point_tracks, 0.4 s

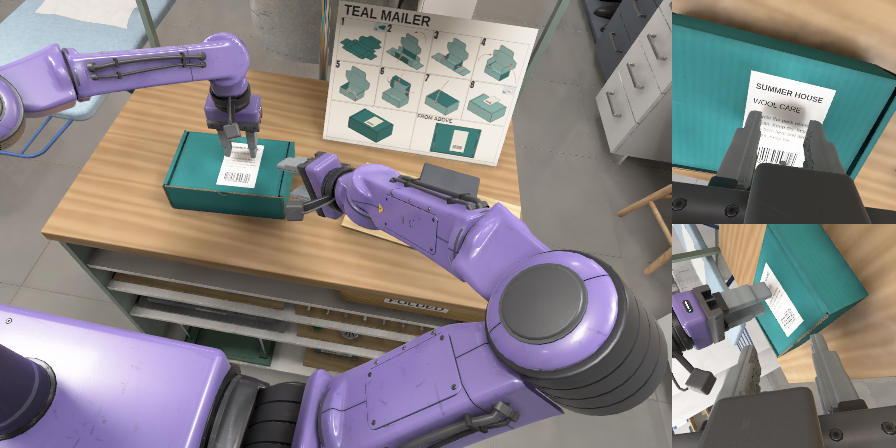R -75 -80 753, -62 -20 76, 34 80 49, 47. L -193 -153 869, -6 55 83, 100 6 3, 40. Camera 749, 6 -56 -83
0: (335.1, 186.8, 0.662)
1: (284.9, 160.7, 0.736)
2: (299.7, 193.5, 0.770)
10: (231.4, 101.0, 0.770)
11: (254.7, 148.7, 0.870)
12: (224.9, 146.7, 0.868)

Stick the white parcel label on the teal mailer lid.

0: (336.7, 185.8, 0.662)
1: (286.7, 160.5, 0.738)
2: (301.7, 193.2, 0.770)
10: (232.2, 101.6, 0.770)
11: (255.3, 149.4, 0.871)
12: (225.5, 147.4, 0.869)
